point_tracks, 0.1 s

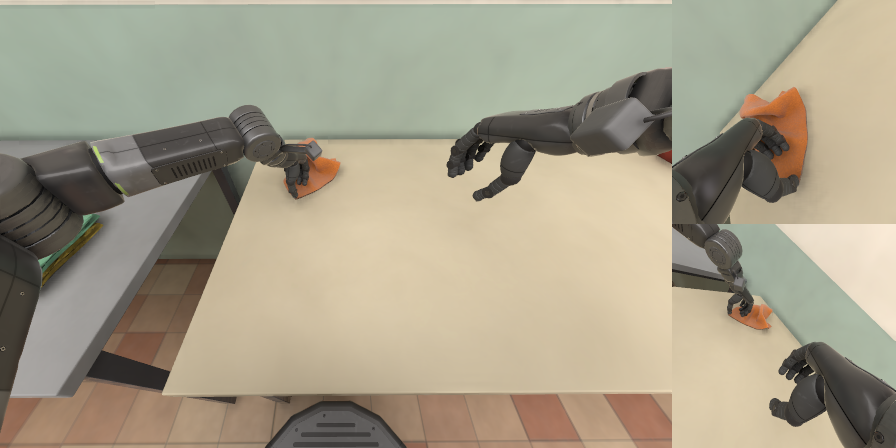R 208 -68 352, -8 53 84, -42 -79 46, 37, tips 15 21 124, 21 73 125, 4 73 125, -12 74 122, -28 76 109. L -99 -99 601, 0 66 75, -27 72 -64, 38, tips 15 -20 124, 21 -73 125, 4 -73 125, -12 -74 121, -27 -76 109. Base. Head 0 34. Camera 404, 0 -66 -75
0: (529.2, 105.9, 0.251)
1: (480.5, 193.3, 0.339)
2: (455.5, 167.7, 0.365)
3: (0.015, 0.021, 0.124)
4: (0.021, 0.073, 0.125)
5: (0.004, 0.073, 0.125)
6: (-0.012, 0.074, 0.122)
7: (-0.028, 0.076, 0.109)
10: (291.5, 144.6, 0.511)
11: (293.7, 192.9, 0.582)
12: (301.9, 179.6, 0.619)
13: (0.015, -0.020, 0.124)
14: (0.021, -0.073, 0.125)
15: (0.004, -0.073, 0.125)
16: (-0.012, -0.074, 0.121)
17: (-0.027, -0.076, 0.109)
base: (0.000, 0.000, 0.000)
head: (-0.001, 0.601)

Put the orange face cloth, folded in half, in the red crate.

0: (529.4, 105.8, 0.251)
1: (480.7, 193.3, 0.339)
2: (455.6, 167.7, 0.365)
10: (291.5, 145.9, 0.513)
11: (293.8, 193.9, 0.584)
12: (301.9, 180.5, 0.622)
head: (-0.002, 0.601)
